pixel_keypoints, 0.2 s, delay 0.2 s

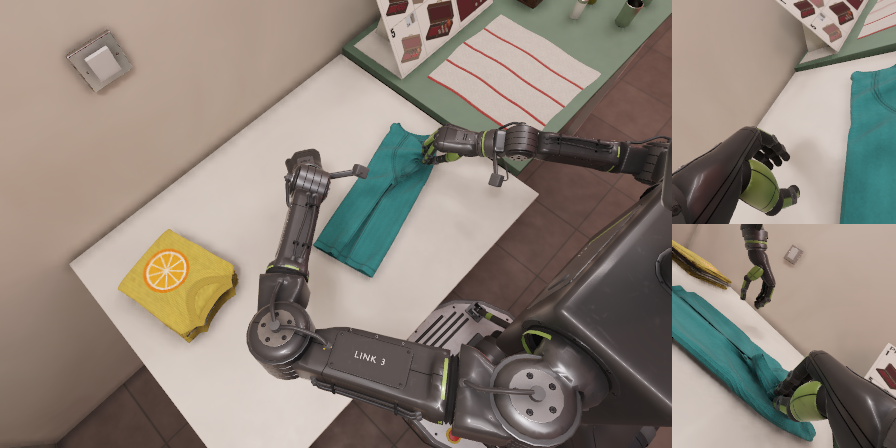R 232 -163 1060, -39 25 89, -86 -45 -25, 0, tips 15 39 125, 21 51 126, 4 49 126, -13 47 122, -27 49 109. L -49 -101 988, 4 35 93, 21 91 -35, 36, tips 15 -22 124, 21 -72 125, 4 -72 125, -13 -73 121, -28 -75 109. Base. Camera 942, -4 -42 -91

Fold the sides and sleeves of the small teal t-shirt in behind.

R617374506t501517494i499491497m500496498r500500500l500501500 L474396500481448501476421499t500500500i500500500m500501500r500500500l500501500 B500500500
